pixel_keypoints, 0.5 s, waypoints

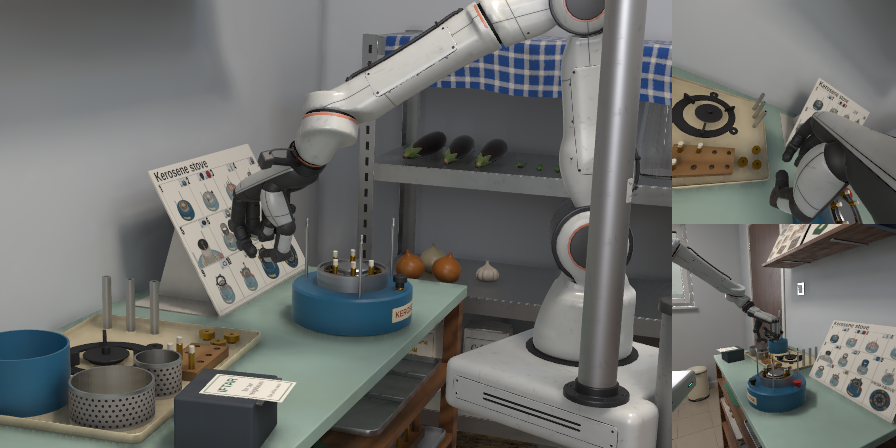R -126 61 1824, -5 96 26, -67 -23 71, 7, tips 25 47 155, 25 87 157, 9 62 105, -14 57 94, -31 55 84. Base. Camera 607, 2 -98 -21

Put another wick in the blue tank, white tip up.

R348548457351659459340654454t500500500i500500500m500500500r500500500l501500499 B500500500
